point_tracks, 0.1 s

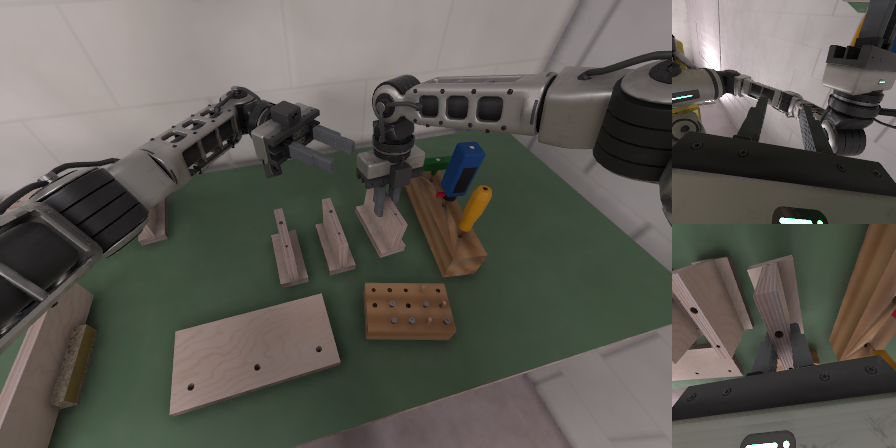R 98 -32 573, 2 75 66, 93 -26 27, 17. L 1 -105 429, 81 44 -38, 58 -62 52, 42. Base. Head 0 50. Camera 535, 0 -64 -77
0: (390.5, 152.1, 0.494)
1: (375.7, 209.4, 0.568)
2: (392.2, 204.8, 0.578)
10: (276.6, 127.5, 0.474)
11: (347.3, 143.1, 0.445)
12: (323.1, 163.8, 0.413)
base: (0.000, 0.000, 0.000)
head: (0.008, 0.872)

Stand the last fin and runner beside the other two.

0: (384.3, 155.9, 0.525)
1: (377.8, 211.0, 0.595)
2: (386.7, 208.8, 0.599)
10: (276.4, 127.7, 0.474)
11: (347.1, 143.1, 0.445)
12: (322.9, 163.8, 0.412)
head: (0.010, 0.872)
